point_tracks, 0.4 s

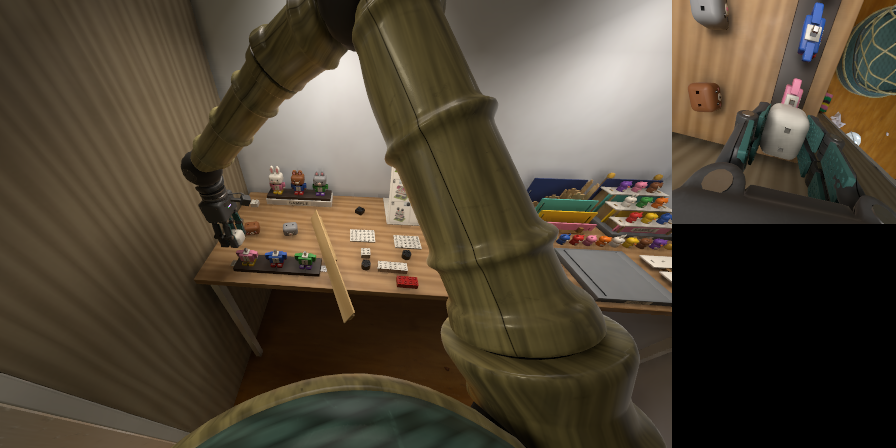R -319 37 693, 1 75 67, -8 66 -74, 45. Base. Head -16 41. Camera 1377, 0 -75 -66
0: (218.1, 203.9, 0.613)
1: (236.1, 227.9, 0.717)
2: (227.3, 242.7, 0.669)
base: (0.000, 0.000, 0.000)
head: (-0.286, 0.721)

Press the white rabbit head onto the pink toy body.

0: (217.2, 205.1, 0.613)
1: (234.5, 230.4, 0.713)
2: (227.2, 242.5, 0.673)
head: (-0.283, 0.721)
